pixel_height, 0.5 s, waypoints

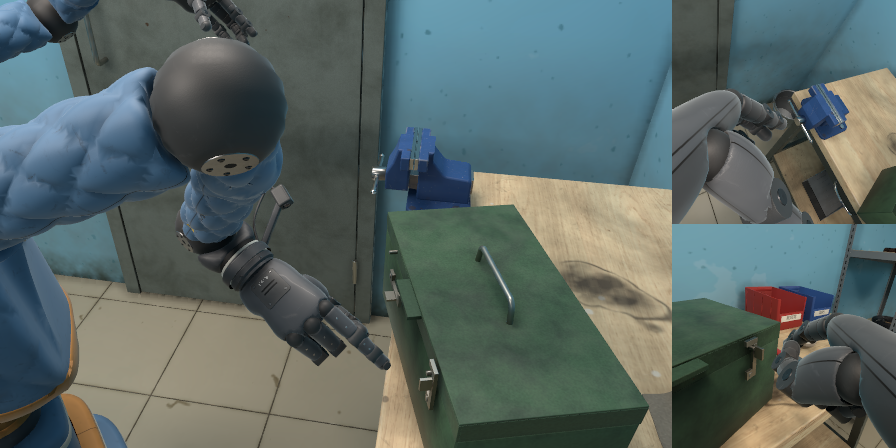R 18 500 467, 62 78 -2, 37 -31 -88, 0, tips 36 78 94, 30 110 121, 6 40 65, -13 38 60. L -180 281 959, 55 61 -57, -41 -39 -82, 96, tips 17 13 122, 29 -106 124, 6 -107 125, -18 -107 121. Camera 650, 0 57 82, 100 0 0

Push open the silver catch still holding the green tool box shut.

R378350117501500500500t500500501i500500500m500500501r500500500 L226029369
